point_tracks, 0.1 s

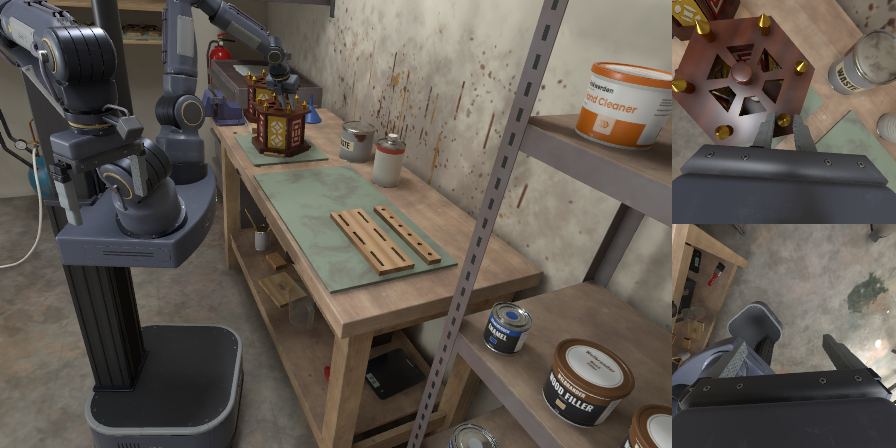R -362 -36 693, -9 85 51, -46 42 -78, 110. L -172 -436 1587, 13 57 81, 93 21 -29, 26. Base. Camera 1546, 10 -85 -51
0: (94.4, 127.9, 0.631)
1: (141.7, 186.2, 0.743)
2: (70.4, 217.0, 0.642)
10: (280.4, 76.3, 1.490)
11: (293.6, 104.7, 1.580)
12: (282.3, 103.1, 1.594)
base: (0.000, 0.000, 0.000)

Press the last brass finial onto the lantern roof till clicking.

0: (94.4, 127.9, 0.631)
1: (141.6, 186.2, 0.743)
2: (70.4, 217.0, 0.642)
10: (283.6, 72.0, 1.498)
11: (294.0, 103.7, 1.579)
12: (282.7, 101.8, 1.592)
base: (0.000, 0.000, 0.001)
